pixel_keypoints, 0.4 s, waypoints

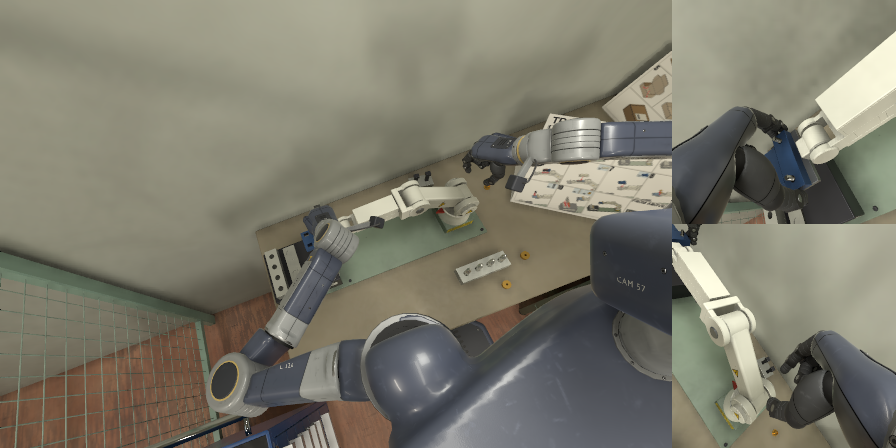R 335 -116 775, 13 39 91, -70 -62 36, 21, tips 15 22 124, 15 72 126, 7 43 74, -10 40 66, -22 39 60. L -19 23 872, 2 43 90, 34 85 -41, 79, tips 15 -3 125, 24 -97 127, 6 -96 125, -10 -43 56, -22 -42 50. Base. Camera 1065, -13 -39 -91

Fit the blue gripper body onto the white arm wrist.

R656379500646432502634419498t500500500i500500500m500500499r500500500l500500500 L490479497498538495485485500t500507500i500497499m500497500r500501502l500501501 B500500500
